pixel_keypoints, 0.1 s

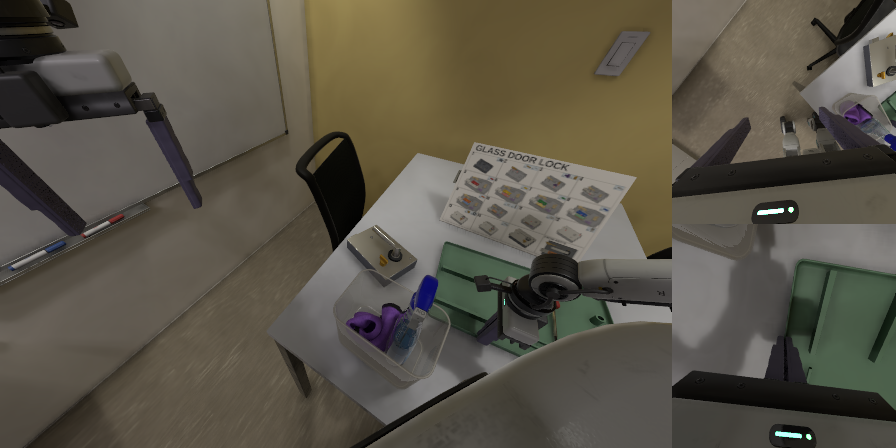R 362 277 551, -1 73 68, 47 -60 65, 3. L -265 -20 301, 0 73 68, 92 -27 29, 128. Base. Head -23 43. Camera 597, 0 -73 -68

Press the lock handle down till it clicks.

R678633503652669508651661499 L228334500 B500500500
